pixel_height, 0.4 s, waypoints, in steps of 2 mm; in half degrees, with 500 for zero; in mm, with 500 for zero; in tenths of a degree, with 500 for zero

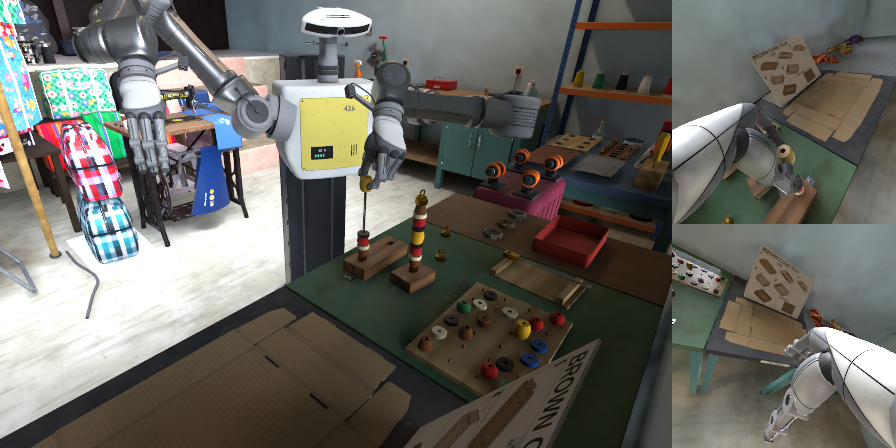R -339 227 741, 0 100 0, 34 0 -94, 104, tips 9 -10 133, 25 112 135, 7 113 135, -11 113 131. L 68 292 773, -34 93 -10, -29 0 96, 12, tips 16 -31 122, 18 -70 124, 7 -48 68, -11 -46 61. Base. Camera 1305, 1 44 90, 100 -1 0

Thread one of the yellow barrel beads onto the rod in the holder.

R159156539500500500500 L365195495500500500488t499494498i501506498m500500501r500500500 B500500500
